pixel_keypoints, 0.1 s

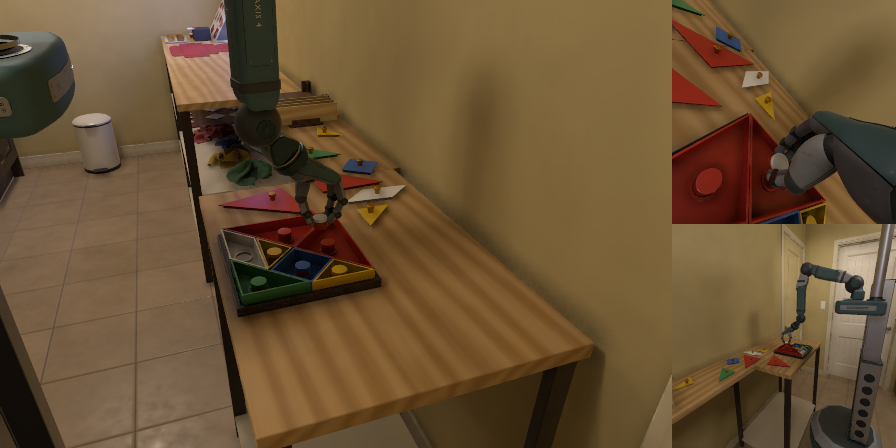R -31 -14 968, 1 88 48, 88 -24 41, 22, tips 15 27 124, 21 64 126, 4 64 125. Base. Camera 532, -1 -88 -48

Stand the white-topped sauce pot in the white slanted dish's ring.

R451407487447496490460491485t501507498i499496499m500497499 B500500500
